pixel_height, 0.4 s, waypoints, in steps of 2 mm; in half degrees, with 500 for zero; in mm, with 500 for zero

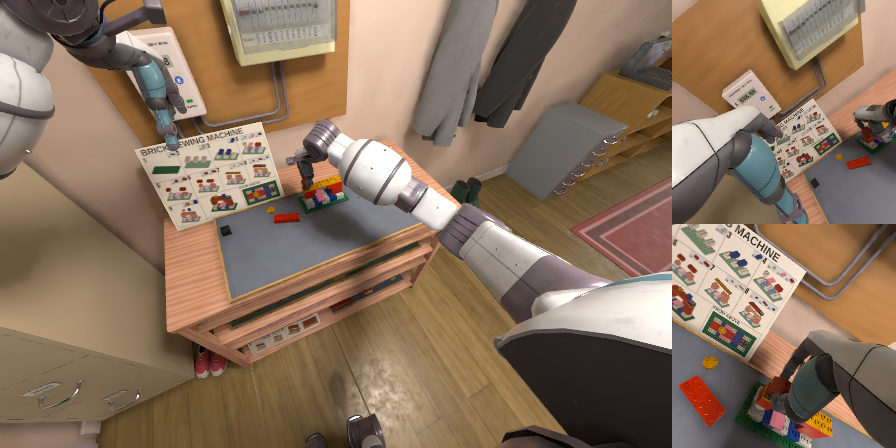R -105 591 677, 0 100 0, -42 0 91, 12, tips 27 36 152, 26 81 154, 9 55 79. L -324 248 457, 0 100 0, 33 0 -94, 119, tips 22 14 152, 30 -130 154, 6 -130 154. Camera 1497, 0 78 62, 100 0 0

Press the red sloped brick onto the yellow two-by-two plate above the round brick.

R307181448503492497488t502532488i503469488m500500500 L173121625
